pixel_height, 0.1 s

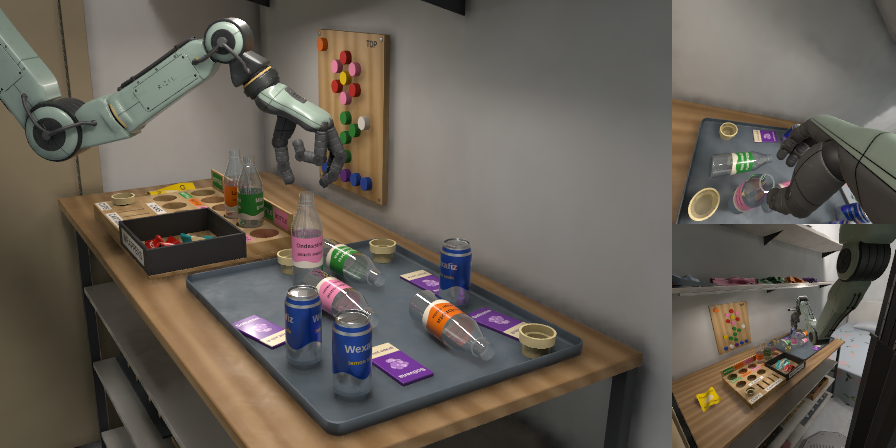R -52 309 1235, 0 100 0, 99 0 -14, 45, tips 19 24 149, 31 89 150, 8 89 150, -13 49 79. Base. Camera 523, 0 31 95, 100 0 0

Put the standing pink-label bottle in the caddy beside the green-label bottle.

R306178208500500500501t500500500i500500500m500500500r500500500
